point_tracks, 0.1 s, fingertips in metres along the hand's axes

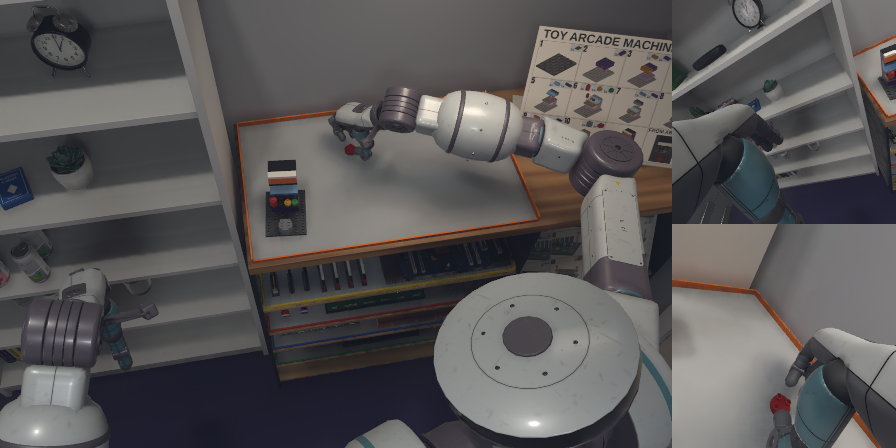R 36 -198 1516, -4 51 86, -66 -66 35, 21, tips 24 28 134, 25 85 135, 8 54 93. L -369 163 982, 0 55 83, 47 73 -49, 119, tips 21 14 152, 30 -130 154, 6 -130 154. Camera 1183, 0 -55 -83
0: (352.6, 113.2, 1.413)
1: (354.9, 149.7, 1.509)
2: (343.9, 139.7, 1.524)
3 thumb: (0.024, 0.028, 0.134)
4 index: (0.025, 0.085, 0.135)
5 middle: (0.008, 0.054, 0.093)
10: (84.2, 288.6, 0.882)
11: (122.8, 358.1, 0.948)
12: (98.0, 288.9, 1.016)
13 thumb: (0.021, 0.014, 0.152)
14 index: (0.030, -0.130, 0.154)
15 middle: (0.006, -0.130, 0.154)

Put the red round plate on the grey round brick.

0: (352.5, 115.2, 1.419)
1: (354.1, 150.8, 1.516)
2: (344.6, 142.1, 1.528)
3 thumb: (0.024, 0.031, 0.133)
4 index: (0.025, 0.083, 0.135)
5 middle: (0.008, 0.054, 0.092)
10: (84.3, 288.5, 0.882)
11: (122.8, 358.0, 0.948)
12: (98.0, 288.9, 1.016)
